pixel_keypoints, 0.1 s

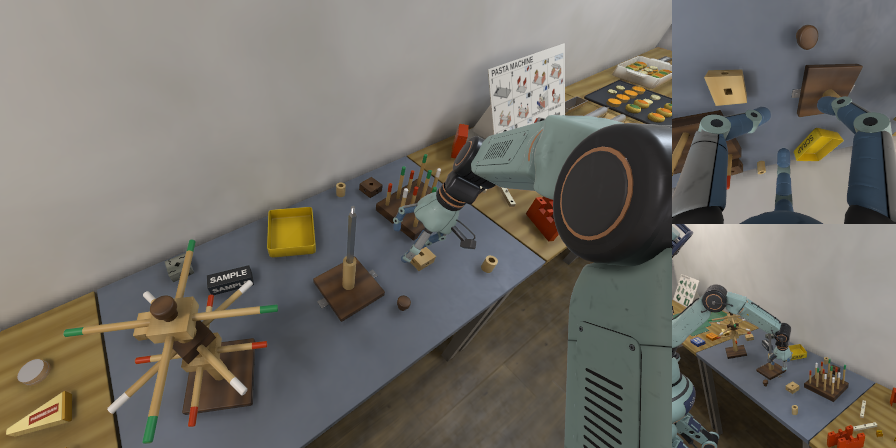R 179 45 744, -33 62 72, -94 -15 -30, 69, tips 0 -26 146, 44 25 147, -44 25 146. Base. Head 11 48. Camera 721, 0 -67 -75

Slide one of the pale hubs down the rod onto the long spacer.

R606472535595522530567523529t500500500i500500500m500500500
